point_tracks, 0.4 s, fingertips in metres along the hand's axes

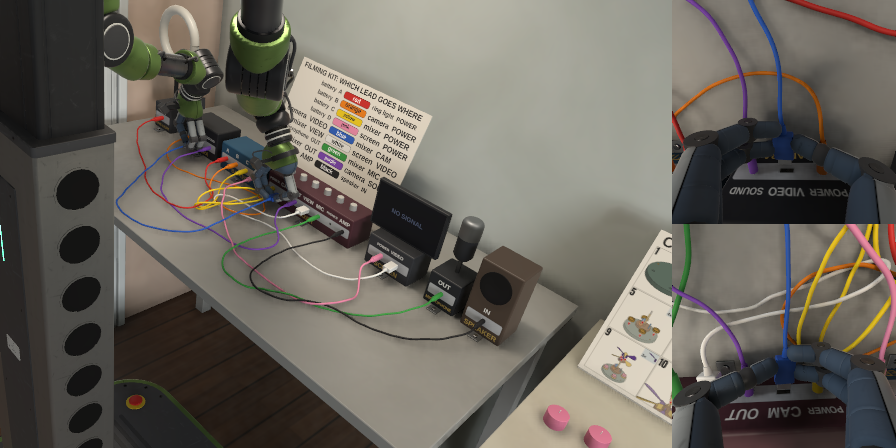R -151 -56 1452, -22 83 51, -76 -47 44, 10, tips 0 -14 127, 12 12 129, -12 15 131. L -388 -202 1615, -13 88 46, -61 -43 66, 11, tips 0 15 127, 12 -11 129, -12 -15 131. Base. Camera 742, 18 -85 -50
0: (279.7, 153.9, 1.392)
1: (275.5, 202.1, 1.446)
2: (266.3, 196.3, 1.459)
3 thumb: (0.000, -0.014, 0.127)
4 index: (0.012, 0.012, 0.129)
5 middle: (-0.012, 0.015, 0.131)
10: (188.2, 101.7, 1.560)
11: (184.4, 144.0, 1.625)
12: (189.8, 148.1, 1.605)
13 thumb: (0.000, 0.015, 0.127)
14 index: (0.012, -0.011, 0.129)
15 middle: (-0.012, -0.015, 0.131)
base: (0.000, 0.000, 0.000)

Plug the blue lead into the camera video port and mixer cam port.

0: (289.0, 157.0, 1.397)
1: (276.5, 202.4, 1.453)
2: (270.1, 197.8, 1.460)
3 thumb: (0.000, -0.004, 0.122)
4 index: (0.012, 0.004, 0.126)
5 middle: (-0.012, 0.003, 0.125)
10: (189.8, 100.6, 1.572)
11: (188.4, 144.6, 1.628)
12: (192.0, 146.8, 1.615)
13 thumb: (0.000, 0.005, 0.122)
14 index: (0.012, -0.003, 0.125)
15 middle: (-0.012, -0.004, 0.125)
